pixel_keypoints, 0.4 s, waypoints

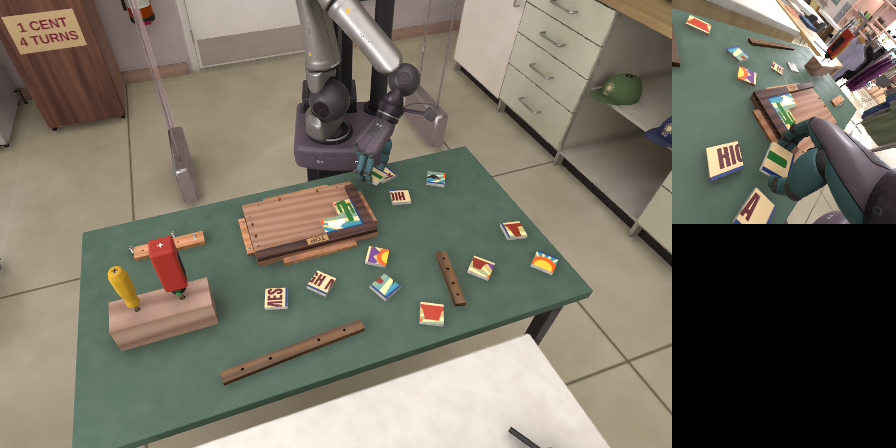R 99 -132 1176, 1 69 73, -67 54 -50, 43, tips 15 17 125, 24 75 126, 7 75 125, -10 43 56, -22 42 50. Base. Camera 1675, 0 -69 -73

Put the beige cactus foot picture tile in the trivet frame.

R497382478506436471487444487t501515498i499491499m500494499r499500501l500500500
